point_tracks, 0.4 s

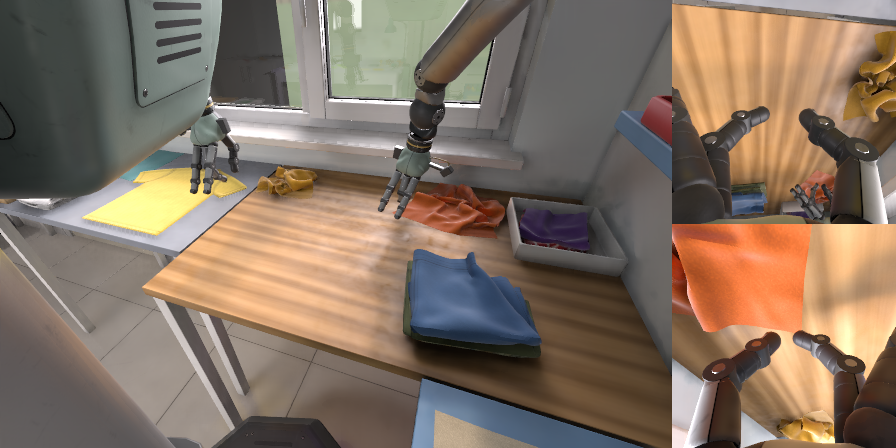R 191 -74 832, -5 75 66, -57 52 -63, 11, tips 0 -12 145, 23 103 129, 0 16 147, -23 104 128. L -270 -131 766, 17 78 60, 34 -62 71, 28, tips 0 24 145, 23 -98 133, 0 -22 147, -23 -103 129. Base. Camera 482, -5 -81 -58
0: (414.9, 156.1, 0.753)
1: (407.6, 193.0, 0.842)
2: (402.7, 198.3, 0.822)
3: (0.000, -0.012, 0.145)
4: (0.023, 0.103, 0.129)
5: (0.000, 0.016, 0.147)
6: (-0.023, 0.104, 0.128)
10: (206.7, 123.7, 0.694)
11: (232.5, 165.9, 0.783)
12: (221.2, 175.5, 0.749)
13: (0.000, 0.024, 0.145)
14: (0.023, -0.098, 0.133)
15: (0.000, -0.022, 0.147)
16: (-0.023, -0.103, 0.129)
base: (0.000, 0.000, 0.000)

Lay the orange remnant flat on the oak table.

0: (415.7, 157.8, 0.757)
1: (408.5, 194.3, 0.846)
2: (403.5, 199.6, 0.827)
4: (0.023, 0.105, 0.127)
5: (0.000, 0.017, 0.147)
6: (-0.023, 0.103, 0.129)
10: (206.5, 123.7, 0.694)
11: (232.5, 165.8, 0.783)
12: (220.9, 175.5, 0.748)
13: (0.000, 0.025, 0.145)
14: (0.023, -0.103, 0.129)
